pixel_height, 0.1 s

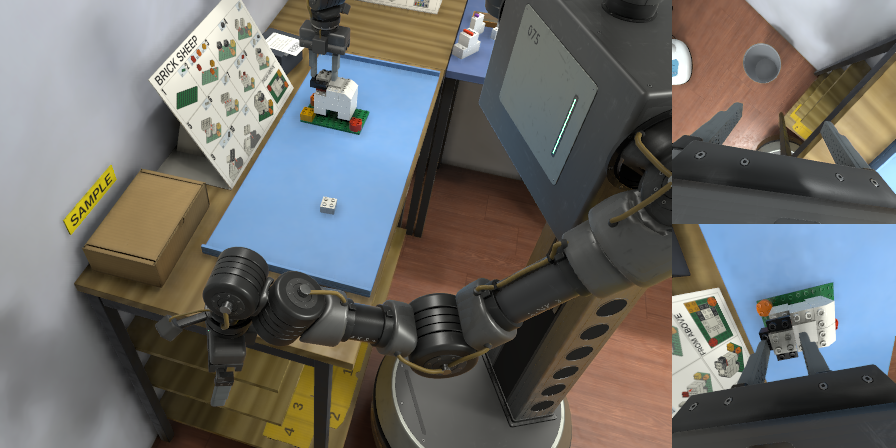R -4 789 1201, 0 100 0, 95 0 -30, 43. L -162 814 429, -24 97 -5, -19 0 98, 110. Base. Camera 927, 2 75 67, 100 -3 0

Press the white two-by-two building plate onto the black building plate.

R323070142500500500500 L216363112 B500500500
